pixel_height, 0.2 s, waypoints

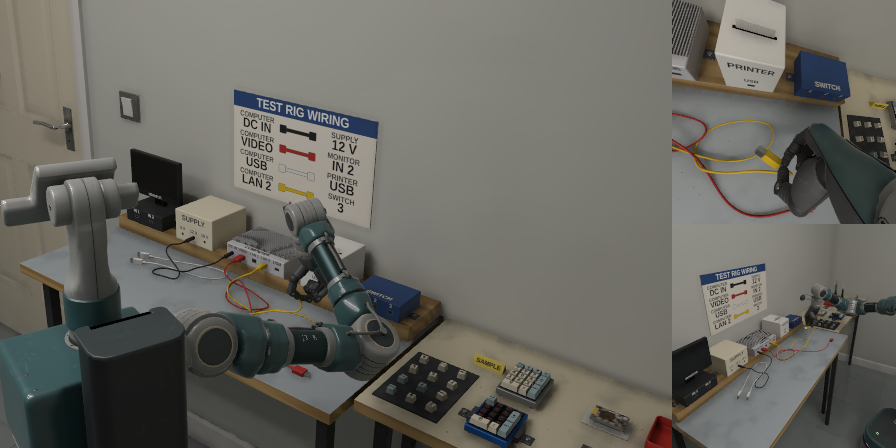R -43 804 1431, -45 89 -12, 80 46 38, 0, tips 18 38 107, 19 52 109, 7 45 62, -10 43 56, -22 42 51. Base. Camera 903, 2 39 92, 100 -5 0

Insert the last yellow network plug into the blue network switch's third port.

R305305098493520517500t502518488i504484487m500500499r500499500l500500499 B500500500
